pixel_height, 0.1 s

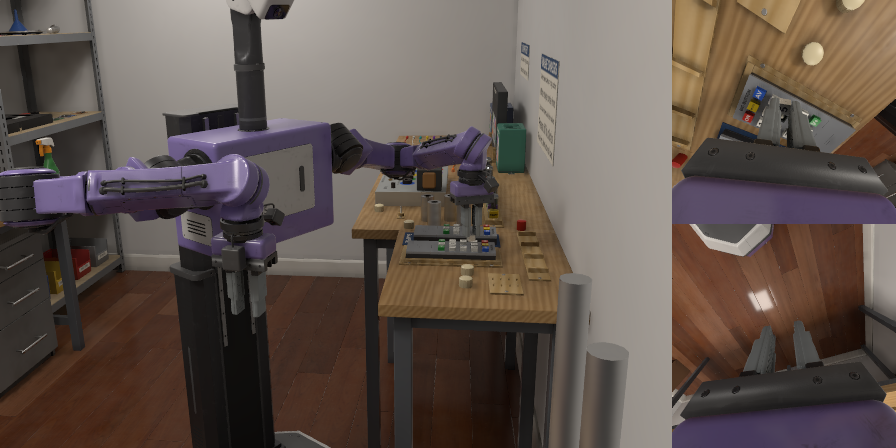R -159 447 1041, 0 100 0, 94 0 -35, 28. L 314 503 1592, 0 100 -1, -99 0 -15, 15. Base. Camera 589, -1 29 96, 100 3 0

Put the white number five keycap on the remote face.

R247305142 L463231070501536500486 B500500500
